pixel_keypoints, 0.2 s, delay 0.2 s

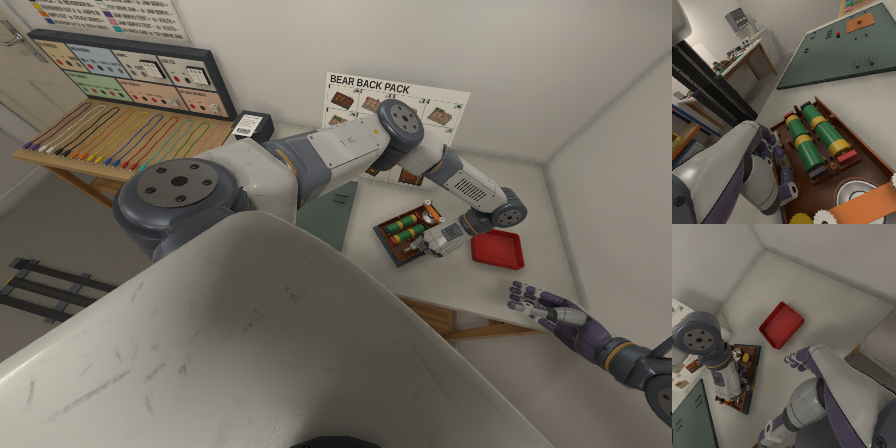R 381 151 471, -74 -26 62, 66 -10 75, 96, tips 15 -12 123, 21 106 124, 4 106 125, -13 107 122, -28 104 102. L 255 59 664, -12 37 92, 90 -35 26, 9, tips 19 -30 106, 18 -63 108, 6 -45 62, -11 -43 56, -22 -42 51. Base. Head 47 60. Camera 630, 0 -49 -87

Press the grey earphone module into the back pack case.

R762652500t500500500i500500500r500500500l500500500 L606507501589524503578531500t500504500i500496500m500500500r500500500l500500500 B500500500
